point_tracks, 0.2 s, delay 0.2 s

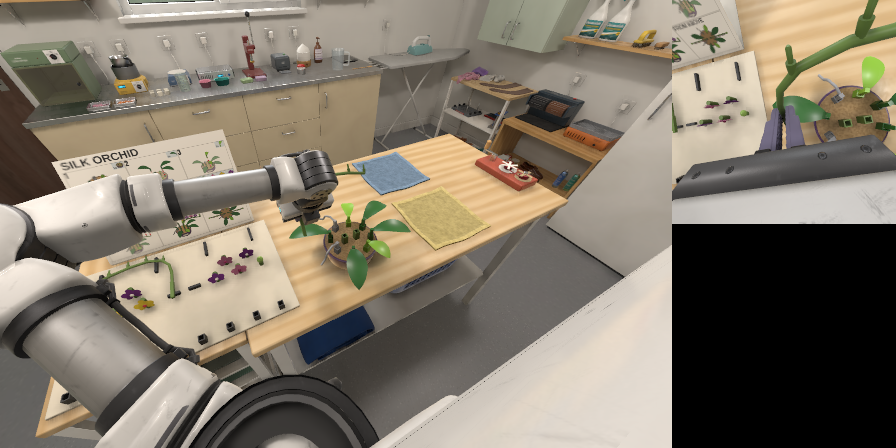R -89 -21 619, -24 27 93, 90 -31 32, 7. Base. Camera 607, 0 -70 -72
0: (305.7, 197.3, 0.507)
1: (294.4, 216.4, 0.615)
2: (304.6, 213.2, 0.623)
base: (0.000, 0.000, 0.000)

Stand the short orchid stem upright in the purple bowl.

0: (368.2, 214.1, 0.530)
1: (342.2, 211.4, 0.638)
2: (349.1, 209.1, 0.644)
